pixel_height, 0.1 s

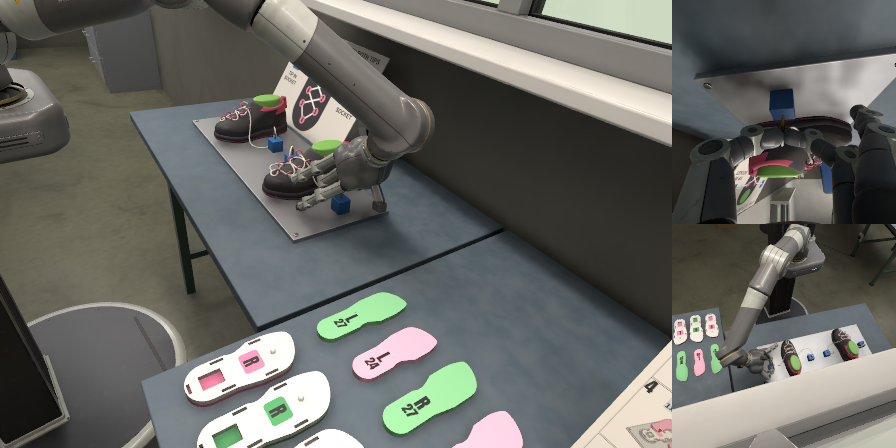R 53 463 784, -27 78 57, -92 -5 -38, 0, tips 0 -13 158, 30 95 177, 0 8 161, -30 103 173. Base. Camera 532, 5 58 81, 100 -9 0

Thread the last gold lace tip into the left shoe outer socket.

R339187067500500500500t500505497i500500500m500493496r500505497
